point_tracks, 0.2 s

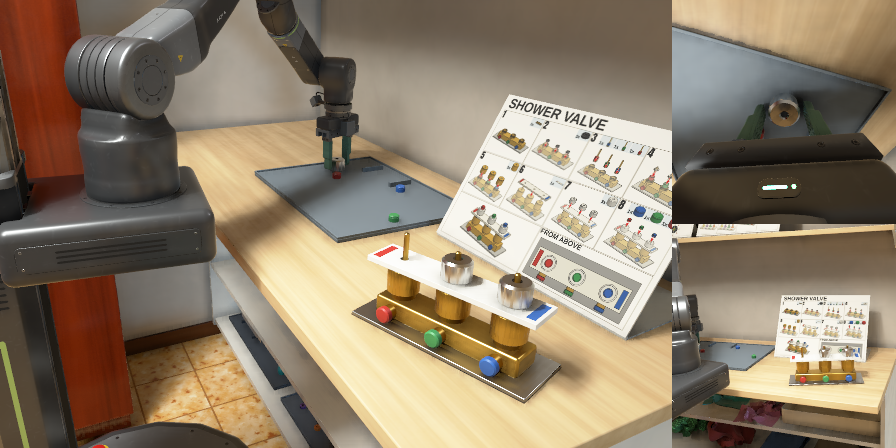R 3 -160 1505, -2 93 38, 69 -26 68, 55. Base. Camera 1258, 2 -92 -38
0: (337.0, 114.7, 1.460)
1: (325.9, 163.8, 1.480)
2: (345.7, 158.3, 1.530)
base: (0.000, 0.000, 0.000)

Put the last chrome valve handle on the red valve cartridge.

0: (336.9, 114.7, 1.460)
1: (328.8, 163.0, 1.487)
2: (342.8, 159.1, 1.523)
